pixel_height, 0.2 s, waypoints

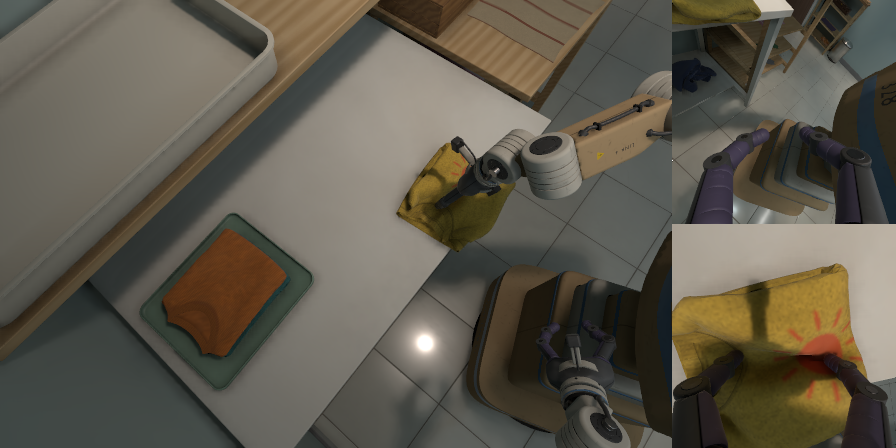R 218 806 378, -11 97 22, 81 -4 59, 94, tips 0 -56 146, 0 55 147. L 379 776 82, 33 64 69, 89 -46 1, 34, tips 0 26 146, 0 -25 147. Base. Camera 826, -6 93 35, 100 6 0

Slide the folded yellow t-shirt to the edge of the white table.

R458189016500499498498t500502500i500500499 L569327049500500500499t500500500i500500500 B498501500
